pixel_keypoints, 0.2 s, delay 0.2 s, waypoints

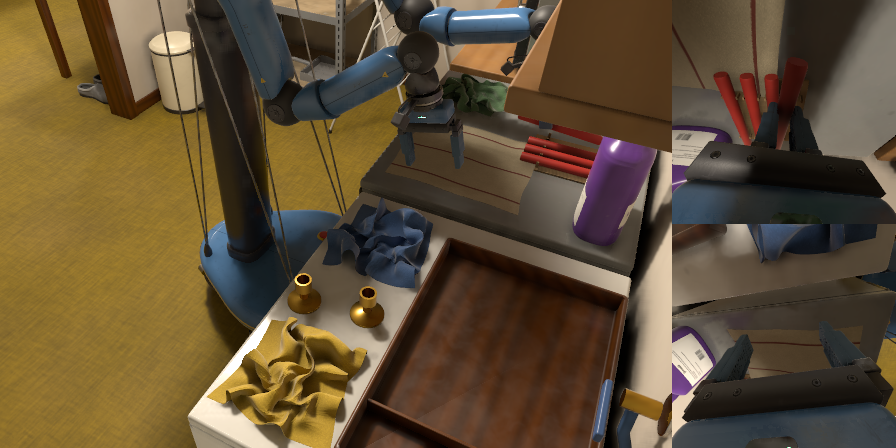R 200 -132 1139, 23 80 56, -86 -11 50, 94. L 494 -240 1302, 21 82 53, 59 -54 60, 20. Base. Camera 1610, 0 -74 -67

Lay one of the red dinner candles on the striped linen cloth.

R588321500 L689269504692342497683349503 B500500500
